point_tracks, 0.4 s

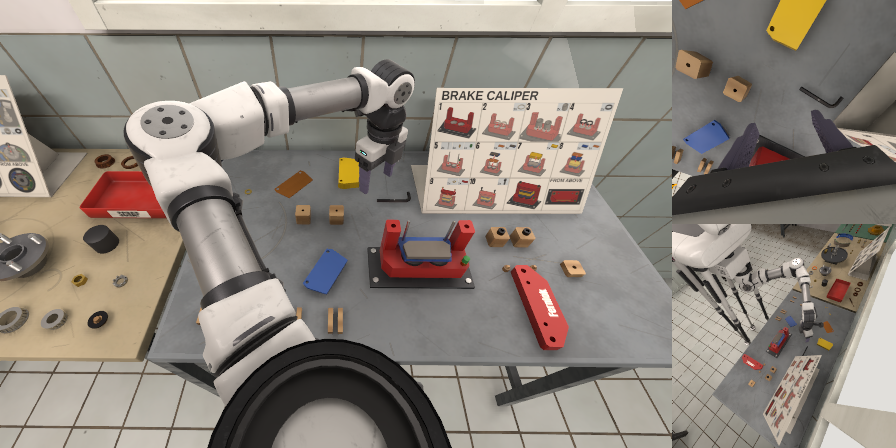R 95 -105 695, 0 62 79, 72 -54 43, 74. Base. Head -3 52. Camera 604, 0 -62 -79
0: (382.0, 134.2, 0.601)
1: (361.7, 187.8, 0.675)
2: (388.5, 168.7, 0.715)
base: (0.000, 0.000, 0.000)
head: (-0.051, 0.906)

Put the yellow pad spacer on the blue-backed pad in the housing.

0: (382.4, 134.2, 0.600)
1: (362.1, 187.8, 0.675)
2: (388.9, 168.7, 0.715)
base: (0.021, 0.025, -0.001)
